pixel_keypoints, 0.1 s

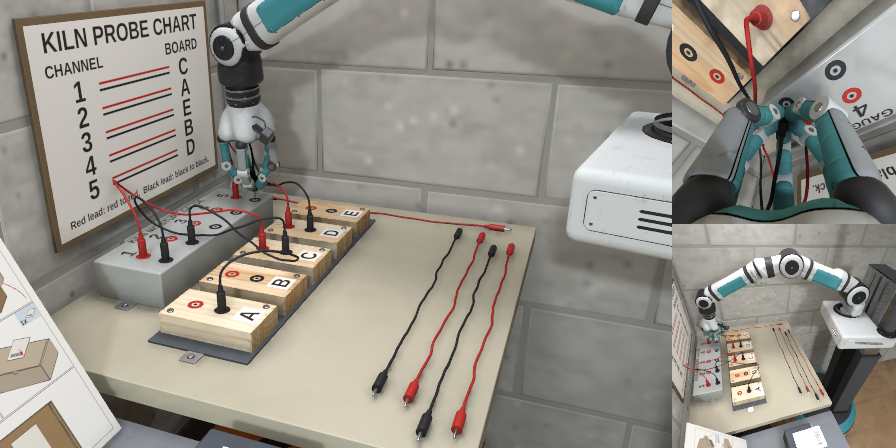R -151 -78 1183, 5 88 47, -89 -17 42, 5, tips 0 -12 146, 13 -3 143, 5 9 144, -5 7 143, -9 -4 144. Base. Camera 468, 0 -93 -38

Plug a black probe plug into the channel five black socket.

R410346502424440501411437503t500518488i481506486m486480481r513482483l522508482 B500500500
